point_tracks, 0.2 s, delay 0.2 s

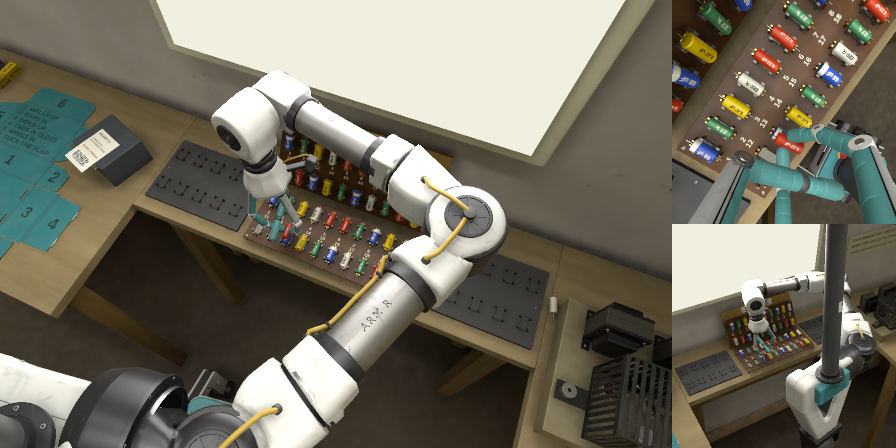R -99 5 922, 14 54 83, -31 82 -49, 38, tips 0 53 154, 11 4 199, -10 5 199. Base. Camera 873, -2 -47 -88
0: (271.9, 190.4, 0.823)
1: (291.7, 214.3, 0.936)
2: (281.4, 237.4, 0.908)
3: (0.000, 0.053, 0.154)
4: (0.011, 0.004, 0.199)
5: (-0.010, 0.005, 0.199)
base: (0.000, 0.000, 0.000)

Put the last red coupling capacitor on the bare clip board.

0: (254.7, 186.6, 0.842)
1: (276.2, 213.7, 0.951)
2: (266.3, 229.8, 0.932)
4: (0.000, 0.003, 0.196)
5: (0.000, 0.003, 0.196)
